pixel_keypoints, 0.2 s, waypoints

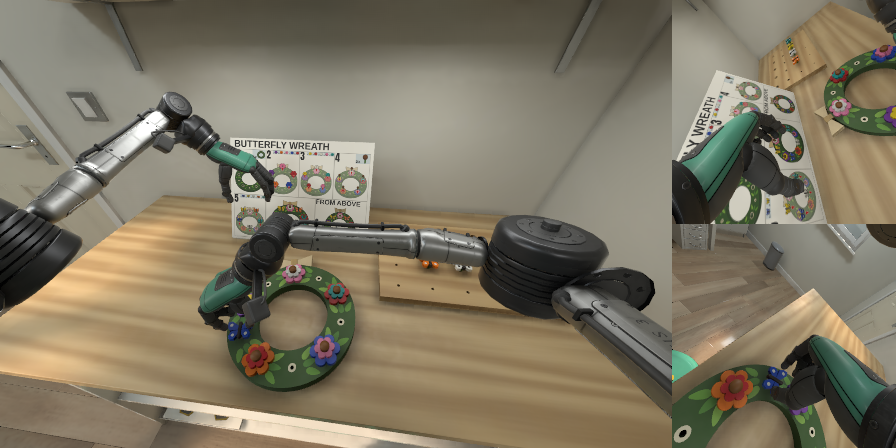R -189 190 425, 1 78 62, -99 10 -10, 17, tips 15 25 125, 14 72 127, 6 44 74, -10 40 66, -21 39 60. L -221 -69 568, 1 77 63, -100 6 -7, 78, tips 15 0 124, 21 -93 125, 4 -93 125, -12 -93 122, -27 -91 108. Base. Head 3 32. Camera 481, -1 -78 -63

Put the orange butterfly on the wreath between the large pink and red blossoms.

R379589499409645498392649500t500504499i501493499m500500501r500500500l500500500 L399389499391460499434457500t500500500i500500500m500500500r500500500l499497498 B500500500
